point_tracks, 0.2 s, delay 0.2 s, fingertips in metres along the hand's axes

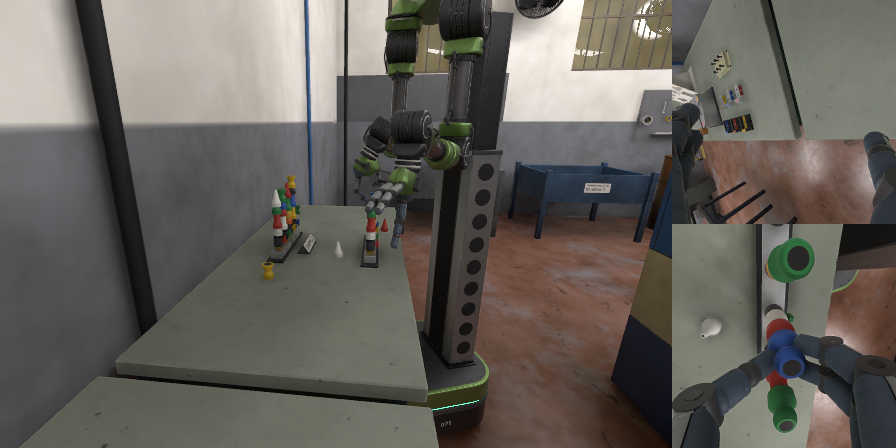R 119 -83 1164, 14 95 28, 99 -15 -1, 12, tips 0 -13 144, 12 16 146, -12 15 146. L 109 5 736, -40 84 -36, 40 52 76, 126, tips 0 75 145, 12 -74 147, -12 -74 147. Base. Camera 462, 0 -96 -29
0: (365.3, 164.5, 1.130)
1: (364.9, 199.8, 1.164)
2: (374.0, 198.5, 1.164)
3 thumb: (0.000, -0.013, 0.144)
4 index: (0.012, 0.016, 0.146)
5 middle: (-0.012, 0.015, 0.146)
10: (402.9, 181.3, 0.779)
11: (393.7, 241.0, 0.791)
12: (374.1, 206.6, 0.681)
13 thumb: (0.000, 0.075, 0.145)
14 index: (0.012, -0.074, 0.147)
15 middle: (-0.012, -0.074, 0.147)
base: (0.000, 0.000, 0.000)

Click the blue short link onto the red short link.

0: (365.1, 172.2, 1.138)
1: (366.3, 206.8, 1.172)
2: (372.1, 206.0, 1.172)
3 thumb: (0.000, 0.009, 0.133)
4 index: (0.012, -0.003, 0.138)
5 middle: (-0.012, -0.003, 0.138)
10: (403.2, 181.1, 0.779)
11: (394.0, 240.7, 0.792)
12: (374.5, 206.2, 0.681)
